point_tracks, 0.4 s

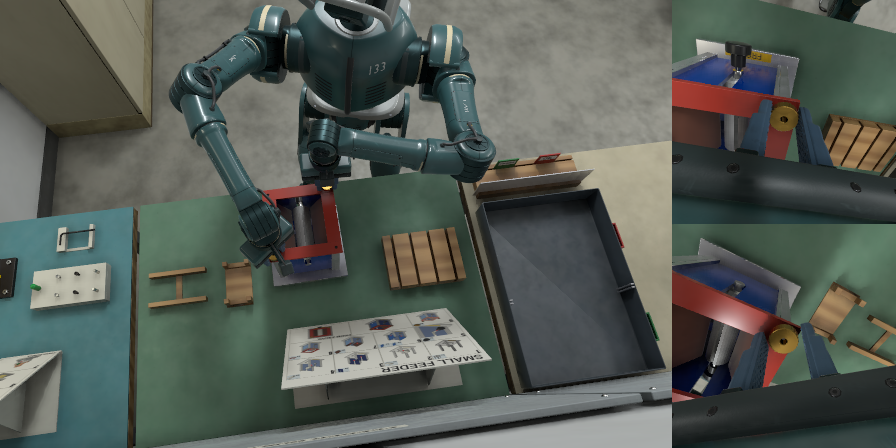R -144 69 1044, 0 35 93, -69 68 -26, 36. L -23 -96 1107, 1 36 93, 99 -10 3, 26. Base. Camera 1209, 0 -36 -93
0: (264.7, 235.9, 0.932)
1: (281.0, 244.7, 1.051)
2: (263.3, 261.6, 1.037)
10: (324.2, 159.0, 0.996)
11: (335.2, 182.6, 1.108)
12: (316.2, 184.4, 1.107)
base: (0.000, 0.000, 0.000)

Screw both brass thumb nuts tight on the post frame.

0: (264.7, 235.7, 0.932)
1: (277.9, 242.6, 1.053)
2: (266.4, 263.7, 1.035)
10: (324.1, 158.9, 0.996)
11: (329.7, 183.0, 1.108)
12: (321.5, 183.7, 1.107)
